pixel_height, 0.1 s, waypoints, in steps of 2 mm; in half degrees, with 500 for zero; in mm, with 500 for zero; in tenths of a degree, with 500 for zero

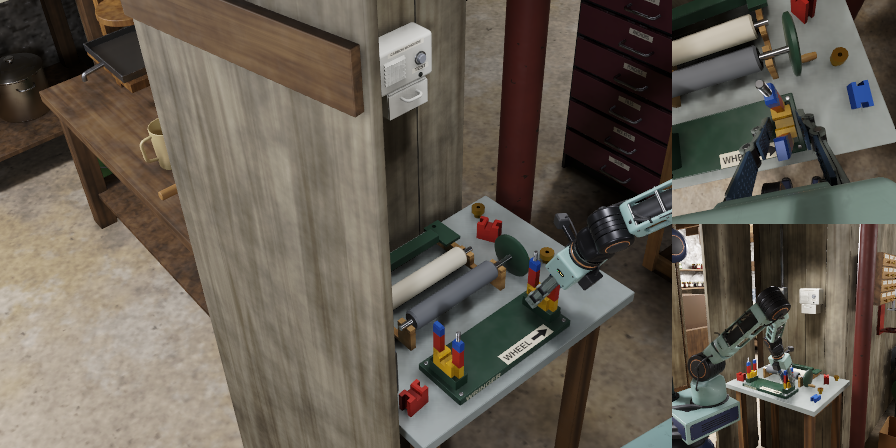R 321 1279 1224, -28 89 35, 80 1 61, 44. Base. Camera 2114, -5 65 75, 100 8 0

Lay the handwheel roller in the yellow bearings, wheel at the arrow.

R544281432501501500504 B500500500
